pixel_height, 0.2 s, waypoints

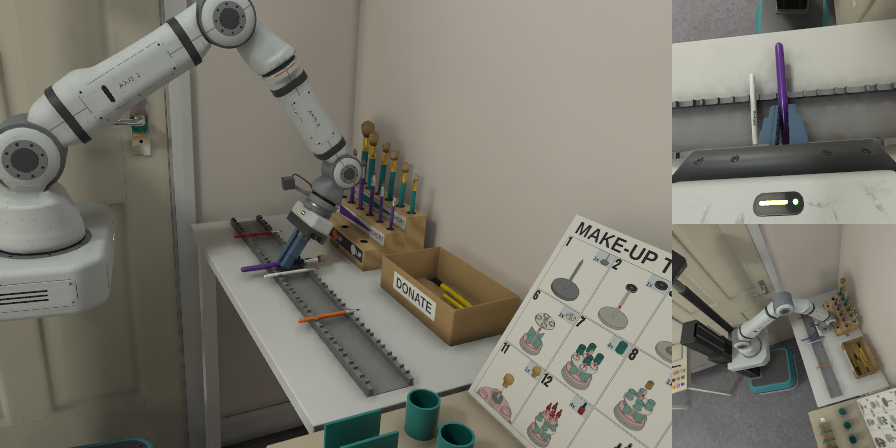R -84 496 1102, -49 84 -24, -42 1 91, 10. Camera 522, 2 35 94, 100 -4 0

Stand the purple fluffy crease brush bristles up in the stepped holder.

R285248053501500498490
